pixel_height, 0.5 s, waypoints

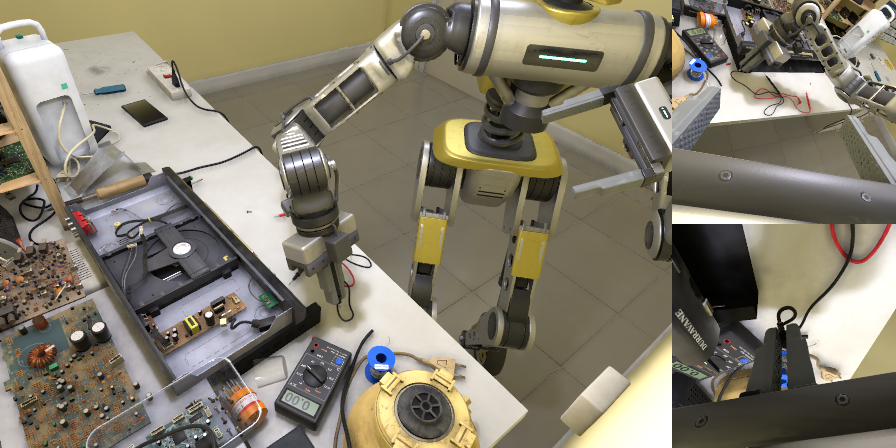R 26 546 442, 25 94 -25, 67 3 75, 7. L 315 295 486, -90 43 4, -13 -36 93, 110. Camera 610, 3 67 74, 100 -5 0

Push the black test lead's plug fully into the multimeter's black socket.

R312329071518460525493 L566150315500500500500
